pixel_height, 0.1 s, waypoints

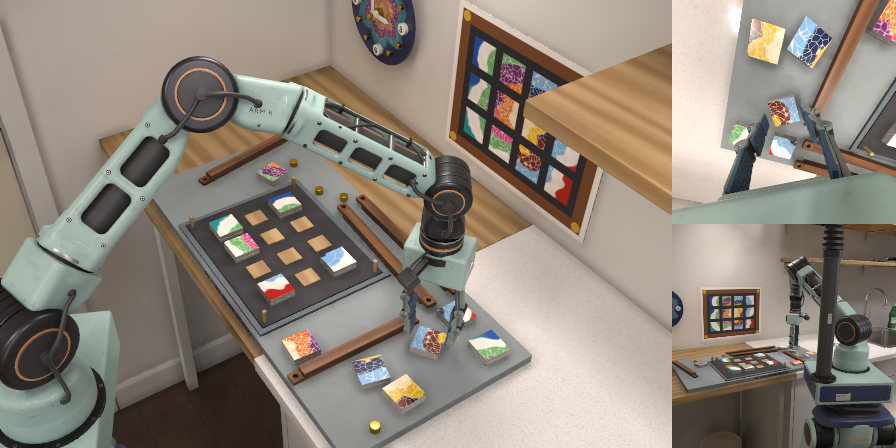R 151 933 829, 0 100 0, -92 0 40, 57. Base. Camera 1000, 0 65 76, 100 0 0

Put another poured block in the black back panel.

R430325066500499500500 B500500500
